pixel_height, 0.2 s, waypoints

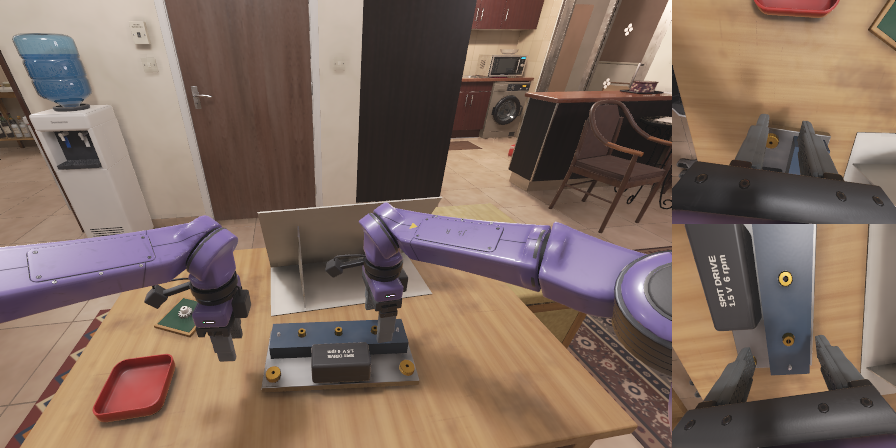R 85 474 435, 1 100 0, -18 0 98, 74. L -190 461 367, 0 100 0, -3 0 100, 37. Base. Camera 568, 0 50 86, 100 0 0

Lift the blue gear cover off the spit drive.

R374316094500514501500 L229342106499498500500 B500500500
